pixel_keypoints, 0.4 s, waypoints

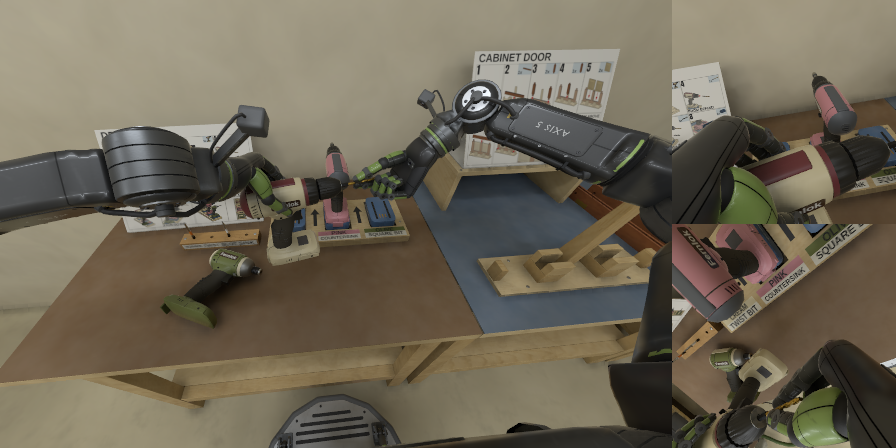R 48 -82 449, -96 28 -10, 10 61 79, 0, tips 16 39 125, 16 54 126, 6 44 66, -10 42 59, -22 41 54. L -97 -49 429, 47 45 76, 26 75 -61, 45, tips 15 -14 125, 21 -75 126, 4 -73 125, -13 -70 122, -28 -71 109. Base. Camera 540, 0 -70 -71

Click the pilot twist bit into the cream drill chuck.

R579413499523426488523446510t549545468i508584477m497568559r494537561l495513542 L395391492449472504446445484t505453483i500526493m501513497r501505499l500502500 B500500500
